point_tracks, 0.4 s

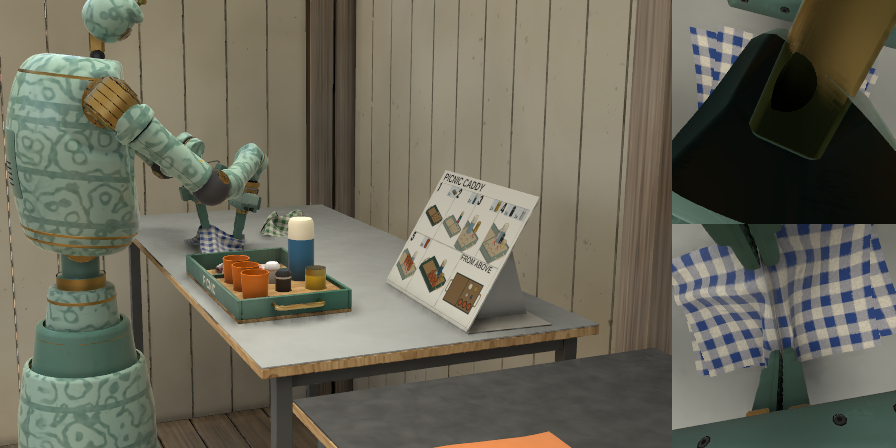R -272 29 2589, -19 97 11, -38 -18 91, 2. L -357 -1 2553, 19 95 26, 37 18 -91, 2. Base. Camera 556, 0 -98 -19
0: (244.4, 190.8, 2.576)
1: (237.6, 234.1, 2.579)
2: (235.3, 232.6, 2.599)
10: (194.1, 180.4, 2.522)
11: (205.0, 223.4, 2.543)
12: (203.0, 221.9, 2.563)
base: (0.000, 0.000, 0.000)

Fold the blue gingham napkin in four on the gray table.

0: (244.5, 191.0, 2.576)
1: (238.4, 234.8, 2.573)
2: (234.7, 232.3, 2.606)
10: (194.0, 180.2, 2.522)
11: (204.8, 223.2, 2.544)
12: (202.9, 221.9, 2.562)
